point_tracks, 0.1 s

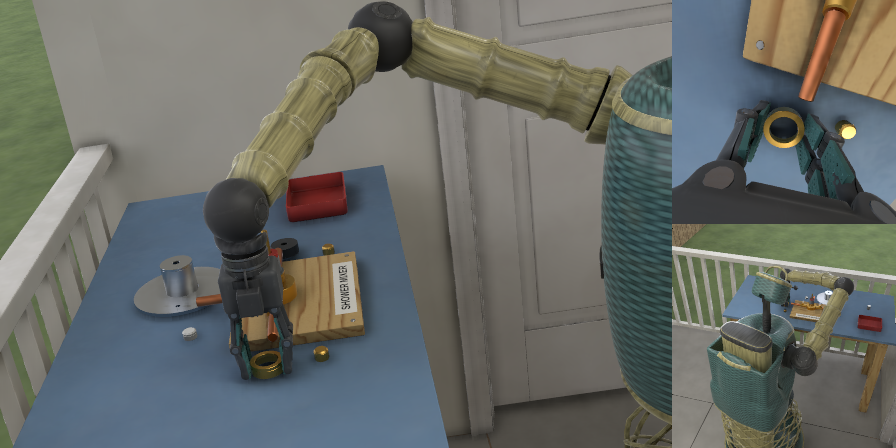R -100 191 1314, 14 91 40, 99 -14 -4, 46. Base. Camera 702, -15 -91 -39
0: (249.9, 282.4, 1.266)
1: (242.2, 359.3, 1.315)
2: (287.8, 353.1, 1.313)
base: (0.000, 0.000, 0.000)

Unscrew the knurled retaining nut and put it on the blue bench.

0: (250.4, 285.6, 1.268)
1: (245.8, 361.9, 1.317)
2: (285.0, 356.5, 1.315)
